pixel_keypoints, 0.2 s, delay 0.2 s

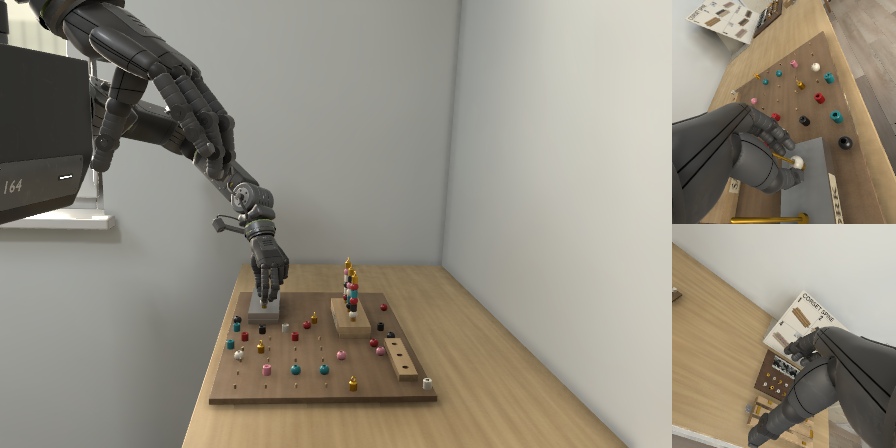R -138 -48 415, -4 98 20, 100 5 -8, 81, tips 13 -10 103, 18 89 104, 3 90 105, -11 90 102, -24 88 86. L -145 142 1059, -4 98 19, -50 -18 84, 22, tips 12 -22 105, 19 -55 106, 5 -57 105, -8 -34 52, -18 -34 47. Base. Camera 416, 3 -98 -20

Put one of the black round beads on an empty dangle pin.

Rt500500500 L428511498423591501433602496t500500499i500499500m500500500r500501503l500501502 B500500500
